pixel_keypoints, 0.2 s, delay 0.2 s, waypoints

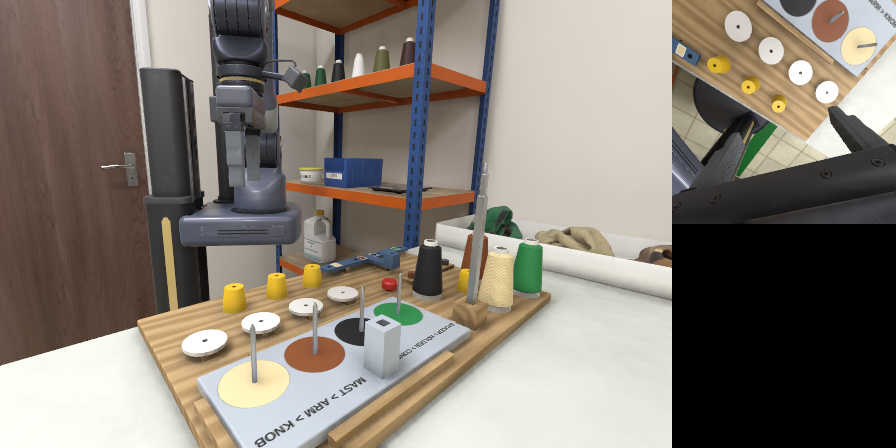R -139 -75 502, -2 98 21, 5 21 -98, 101. Base. Camera 284, 2 -98 -21

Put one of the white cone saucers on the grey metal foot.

R419419487441527449398548533 B501500500
